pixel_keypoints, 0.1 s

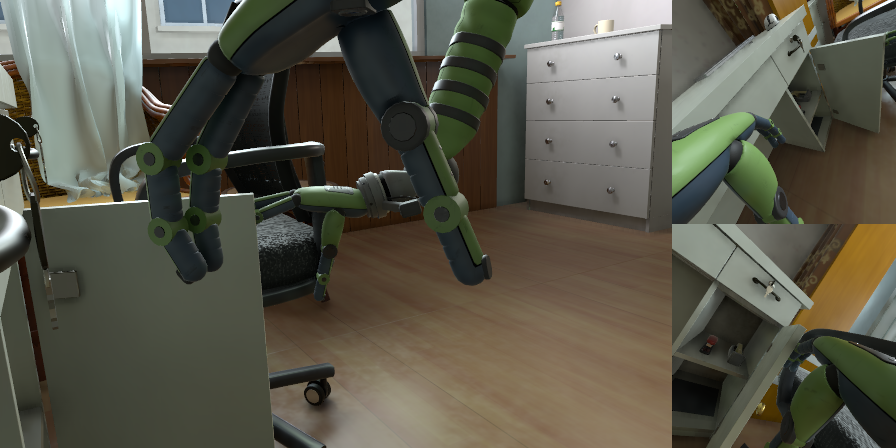R -79 62 779, -56 82 11, -82 -53 -20, 118, tips 15 -28 141, 23 110 144, 6 110 144. L -5 15 272, 5 98 21, 95 1 -31, 118, tips 15 27 141, 23 -110 144, 6 -110 144. Camera 685, -5 -98 -21

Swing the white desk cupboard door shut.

R492471421485625422394545411t500500500i500500500 L473156500633552500365539501
